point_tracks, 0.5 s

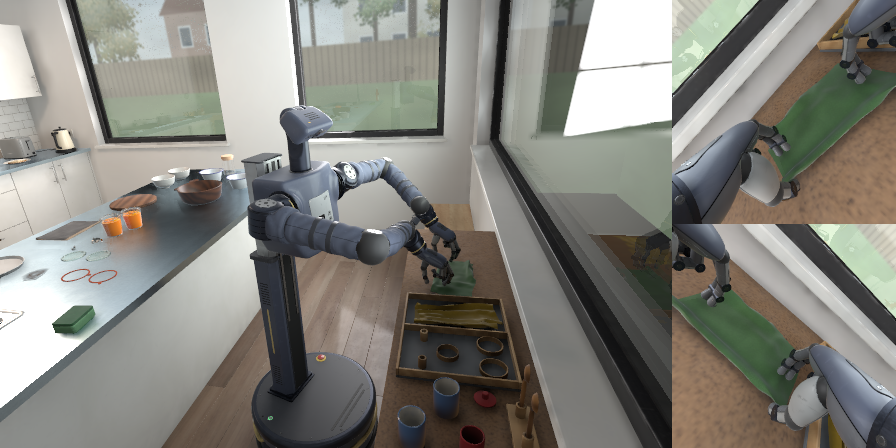R 349 198 1418, 8 93 37, 98 0 -21, 42, tips 15 18 124, 24 75 125, 6 76 125, -10 40 66, -21 39 60. L 422 127 1582, 8 93 36, -85 -13 51, 43, tips 15 -18 124, 24 -76 126, 7 -75 125, -10 -40 66, -21 -39 59. Base. Camera 768, -7 -93 -37
0: (435.0, 248.6, 1.374)
1: (425.6, 279.3, 1.425)
2: (443.9, 279.8, 1.411)
3: (0.015, 0.018, 0.124)
4: (0.024, 0.075, 0.125)
5: (0.006, 0.076, 0.125)
6: (-0.010, 0.040, 0.066)
7: (-0.021, 0.039, 0.060)
10: (443.8, 227.2, 1.538)
11: (435.4, 254.3, 1.598)
12: (451.2, 257.0, 1.566)
13: (0.015, -0.018, 0.124)
14: (0.024, -0.076, 0.126)
15: (0.007, -0.075, 0.125)
16: (-0.010, -0.040, 0.066)
17: (-0.021, -0.039, 0.059)
base: (0.000, 0.000, 0.000)

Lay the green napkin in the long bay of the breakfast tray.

0: (434.7, 254.5, 1.381)
1: (425.4, 284.8, 1.432)
2: (443.7, 285.3, 1.419)
7: (-0.021, 0.038, 0.059)
10: (443.3, 232.4, 1.547)
11: (435.0, 259.2, 1.606)
12: (450.8, 261.9, 1.574)
17: (-0.021, -0.040, 0.059)
